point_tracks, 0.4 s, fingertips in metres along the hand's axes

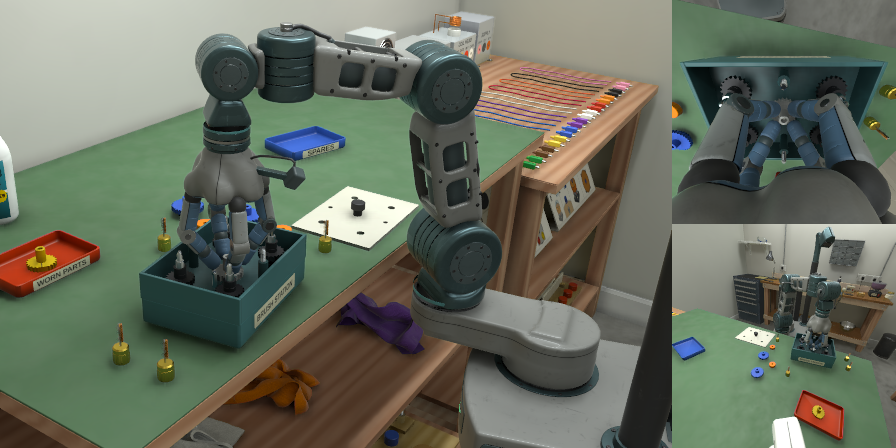R -147 43 1085, -5 90 44, -92 13 -37, 20, tips 0 -19 157, 20 0 157, 0 20 156, -20 0 157. Base. Camera 1653, 5 -90 -44
0: (226.2, 173.0, 1.032)
1: (241.3, 252.3, 1.092)
2: (212.6, 256.6, 1.077)
3 thumb: (0.000, -0.019, 0.157)
4 index: (0.020, 0.000, 0.157)
5 middle: (0.000, 0.020, 0.156)
6 ring: (-0.020, 0.000, 0.157)
base: (0.000, 0.000, 0.000)

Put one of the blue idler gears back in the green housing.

0: (222.8, 123.0, 1.021)
1: (239.0, 205.4, 1.083)
2: (207.7, 210.2, 1.064)
3 thumb: (0.000, -0.021, 0.158)
4 index: (0.022, 0.000, 0.157)
5 middle: (0.000, 0.021, 0.158)
6 ring: (-0.021, 0.000, 0.157)
